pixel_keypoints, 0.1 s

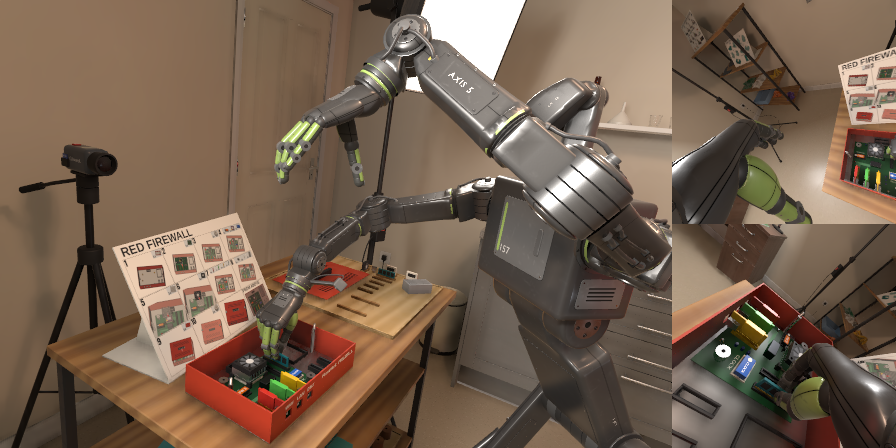R -131 289 926, -15 97 19, -50 9 -86, 0, tips 14 42 124, 18 54 124, 7 54 124, -10 43 56, -22 42 51. L -21 -71 619, -11 96 25, 97 4 25, 96, tips 15 12 123, 21 -106 124, 4 -106 125, -13 -107 122, -28 -104 102. Base. Camera 568, 11 -96 -25

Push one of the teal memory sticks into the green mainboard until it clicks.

R447625505444696506438700506t506537480i501481492m497483490r500500500l500500500 L491305500521433500446424500 B500500500
